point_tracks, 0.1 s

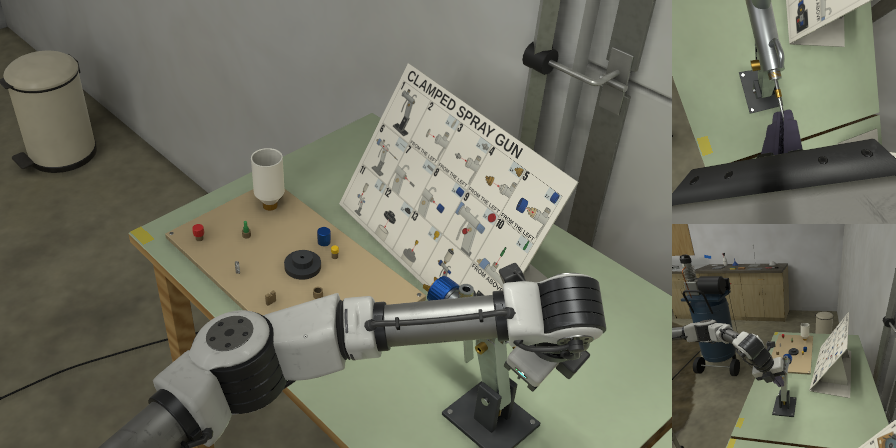R 263 180 1105, 6 40 92, 70 -67 24, 3. Base. Camera 1030, -1 -76 -65
0: (552.9, 335.4, 0.995)
1: (531.4, 367.0, 1.102)
2: (542.7, 354.7, 1.107)
base: (0.000, 0.000, 0.000)

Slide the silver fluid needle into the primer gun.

0: (550.9, 334.1, 0.996)
1: (530.3, 365.1, 1.104)
2: (540.2, 354.2, 1.109)
